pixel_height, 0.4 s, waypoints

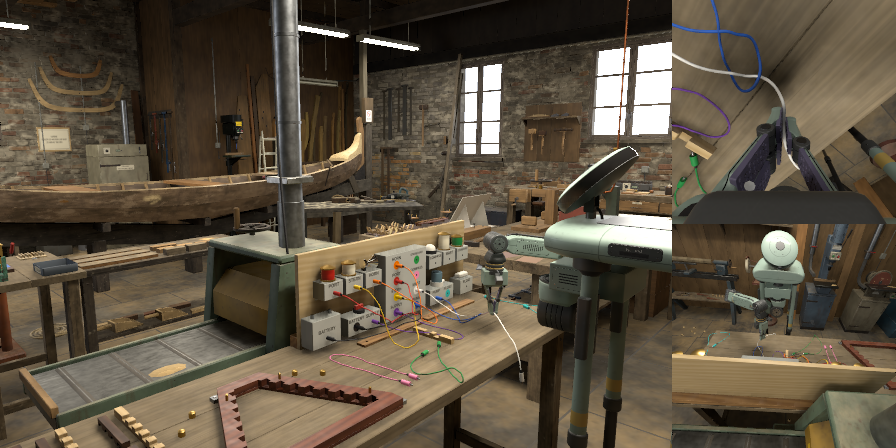R 557 607 1783, 0 100 0, 100 0 -8, 3. Base. Camera 698, 0 16 99, 100 2 0

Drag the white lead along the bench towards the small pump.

R496299089501500500497 B500500500
